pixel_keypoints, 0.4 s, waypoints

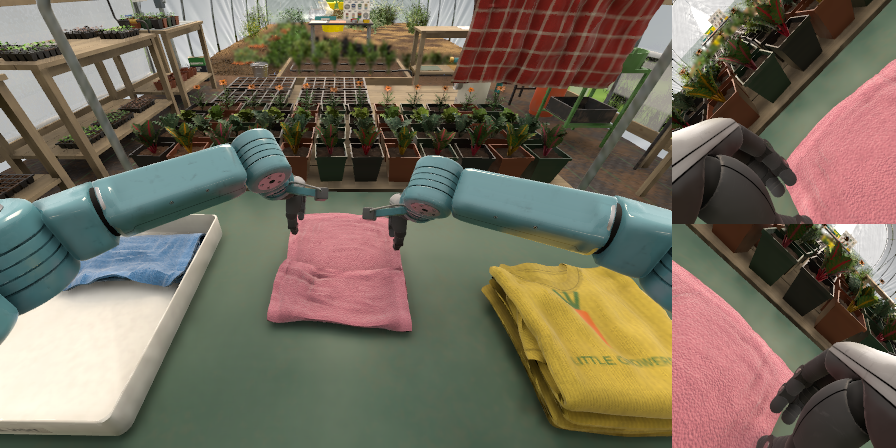R 126 29 602, 0 76 65, 7 -65 76, 22, tips 15 28 124, 21 66 125, 4 65 125. L -84 -6 607, 0 76 65, -6 64 -76, 30, tips 15 -24 124, 21 -69 125, 4 -69 125. Base. Head 0 40. Camera 452, 0 -77 -64

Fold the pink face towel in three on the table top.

R559412607552491595552471597t500500500i500500500m500500500 L460405618465483611466464603t500500500i500500500m500500500 B500500500
